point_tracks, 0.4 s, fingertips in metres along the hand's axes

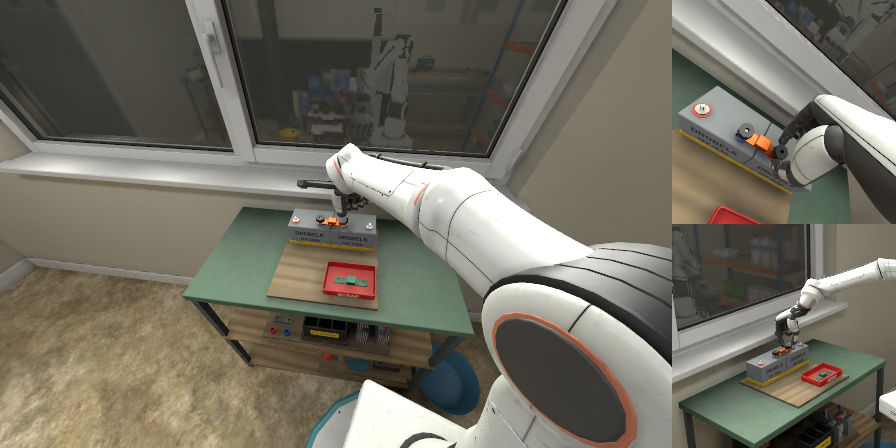R 25 -19 752, 0 73 68, 13 -68 73, 16, tips 19 41 176, 24 93 178, 10 63 99, -14 58 89, -30 58 80. Camera 644, 0 -73 -69
0: (343.4, 186.9, 0.671)
1: (341.8, 220.8, 0.739)
2: (342.9, 213.7, 0.765)
3 thumb: (0.019, 0.041, 0.176)
4 index: (0.024, 0.093, 0.178)
5 middle: (0.010, 0.063, 0.099)
6 ring: (-0.014, 0.058, 0.089)
7 little: (-0.030, 0.058, 0.080)

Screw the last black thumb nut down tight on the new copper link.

0: (343.5, 186.7, 0.670)
1: (342.2, 219.1, 0.745)
2: (342.8, 215.1, 0.760)
3 thumb: (0.004, 0.056, 0.176)
4 index: (0.038, 0.080, 0.177)
5 middle: (0.010, 0.063, 0.098)
6 ring: (-0.014, 0.058, 0.088)
7 little: (-0.030, 0.058, 0.081)
